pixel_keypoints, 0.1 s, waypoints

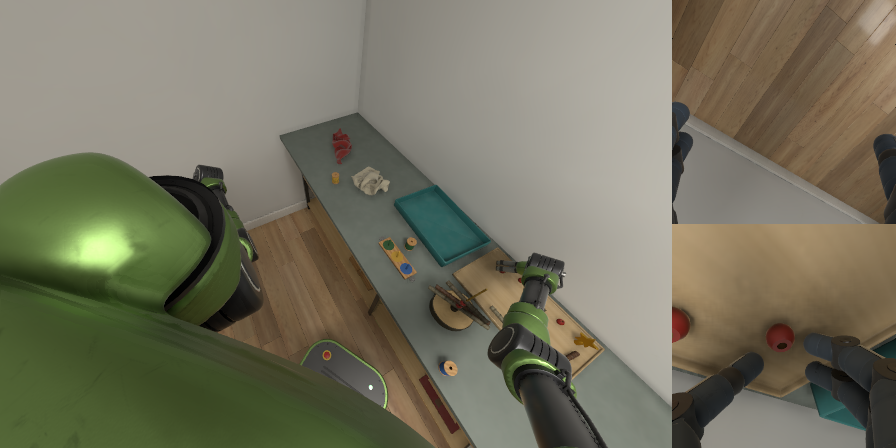R 677 174 892, -5 13 99, -98 -21 -2, 29, tips 0 -23 145, 12 22 147, -12 22 147. L -486 8 943, 0 57 82, -53 70 -48, 126, tips 0 75 145, 12 -74 147, -12 -74 147. Base. Camera 876, 0 -56 -83

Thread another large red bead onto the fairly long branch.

R693569516670566514661565514t500508500i500492500m500493500 L371475500371520500397484500 B500500500
